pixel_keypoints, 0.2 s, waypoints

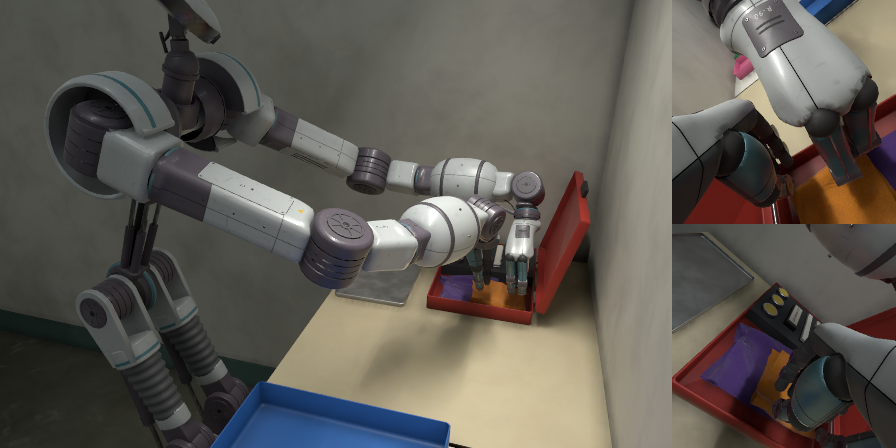R 379 148 1519, 11 93 34, 32 -36 88, 12, tips 21 42 153, 30 74 155, 6 74 155. L 463 158 1493, 7 93 36, 29 -36 89, 12, tips 21 -42 153, 30 -74 155, 6 -74 155. Base. Camera 802, 0 -92 -38

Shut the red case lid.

R637506482637576480640566485t500497500i500502500m500502500 L678507493676567495676577490t501504500i500496500m500496500 B499500500
